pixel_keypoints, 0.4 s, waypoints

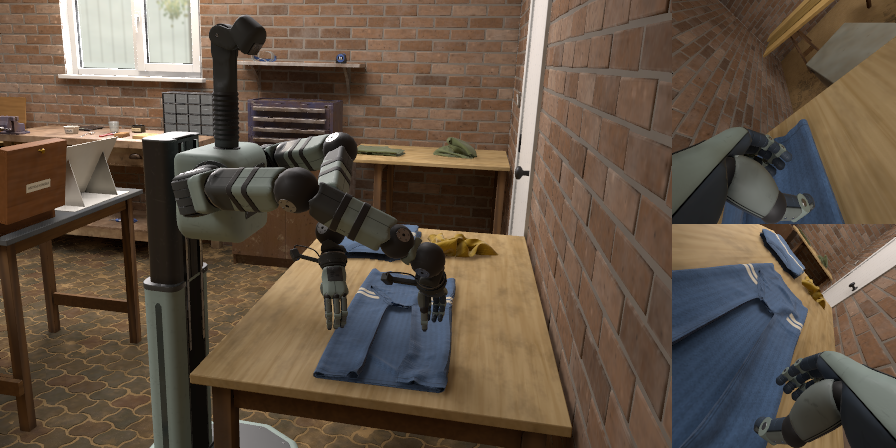R 203 216 1358, -1 96 27, 36 -24 90, 40, tips 13 13 104, 18 66 105, 3 66 105, -10 66 102. L -14 212 1364, -2 97 26, -16 -26 95, 41, tips 13 -12 105, 17 -66 106, 3 -66 105, -10 -67 103. Base. Camera 1438, 2 -97 -26

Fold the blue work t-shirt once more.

R594568500587653498594636502t500500500i500500500m500501500r500500500 L495564500491631502496650497t500500500i500499500m500500500r500500500 B519499475
